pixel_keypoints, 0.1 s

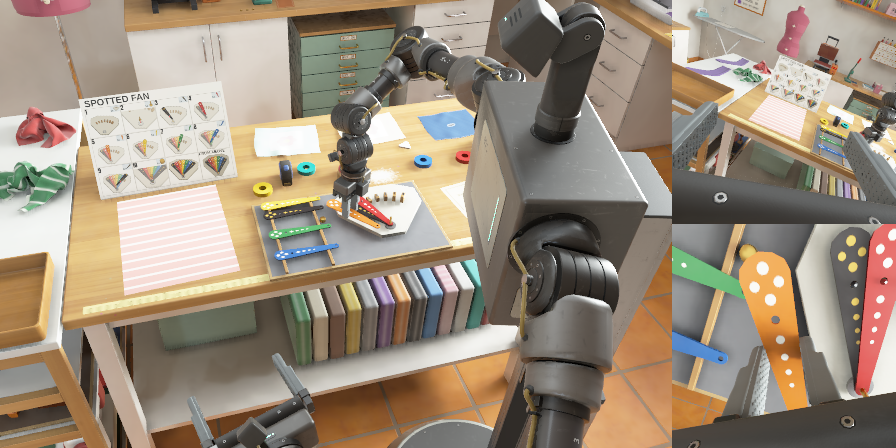R 39 -40 1680, -5 74 67, 62 -51 60, 28. L -128 212 789, -49 -50 71, 87 -39 32, 110. Camera 1152, 1 -76 -65

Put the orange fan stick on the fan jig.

R529411522524463527529460515 L440845500446705500356775500
